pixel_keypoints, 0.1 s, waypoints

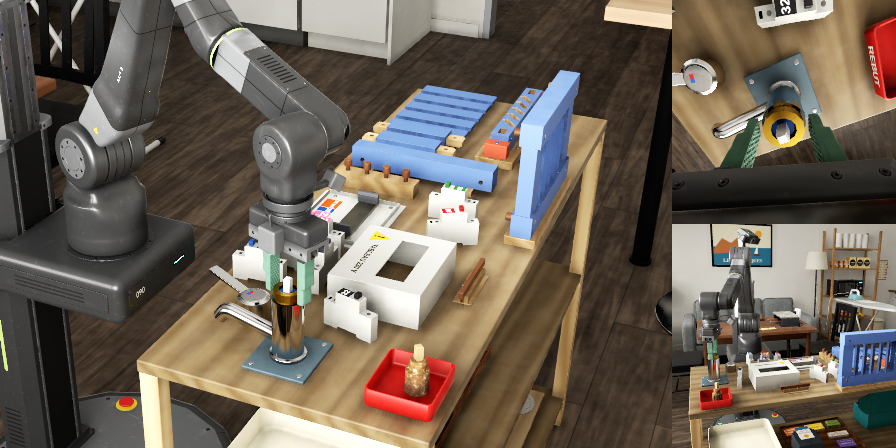R -68 91 1536, -2 88 48, 75 33 -57, 51. Base. Camera 1773, 2 -88 -47

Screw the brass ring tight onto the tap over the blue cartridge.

R452483500431583498472604502 B500500501
